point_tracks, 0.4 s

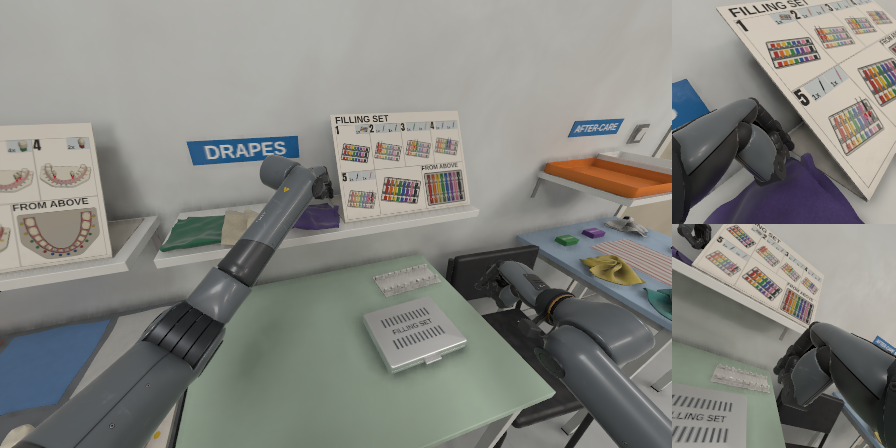R 344 145 574, -20 41 89, 3 -90 43, 0, tips 24 43 81, 23 47 124, 6 44 75, -13 40 67. L -23 -86 734, 35 57 74, -14 81 -56, 0, tips 23 -44 81, 24 -47 124, 6 -44 75, -13 -40 67. Base. Head 0 30. Camera 1452, 0 -87 -50
0: (528.3, 272.7, 0.468)
1: (483.0, 289.1, 0.570)
2: (481.0, 280.5, 0.579)
3: (0.024, 0.043, 0.081)
4: (0.023, 0.047, 0.124)
5: (0.006, 0.044, 0.075)
6: (-0.013, 0.040, 0.067)
10: (310.1, 164.2, 0.645)
11: (326.8, 196.8, 0.729)
12: (327.9, 191.8, 0.740)
13: (0.023, -0.044, 0.081)
14: (0.024, -0.047, 0.124)
15: (0.006, -0.044, 0.075)
16: (-0.013, -0.040, 0.067)
base: (0.000, 0.000, 0.000)
head: (0.001, 0.522)

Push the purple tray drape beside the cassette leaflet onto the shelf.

0: (528.3, 272.7, 0.468)
1: (483.0, 289.1, 0.570)
2: (481.0, 280.5, 0.578)
3: (0.023, 0.044, 0.081)
4: (0.023, 0.048, 0.124)
6: (-0.013, 0.040, 0.068)
10: (313.3, 165.2, 0.652)
11: (329.8, 198.0, 0.733)
12: (330.9, 193.1, 0.744)
13: (0.024, -0.044, 0.080)
14: (0.024, -0.048, 0.124)
15: (0.006, -0.044, 0.076)
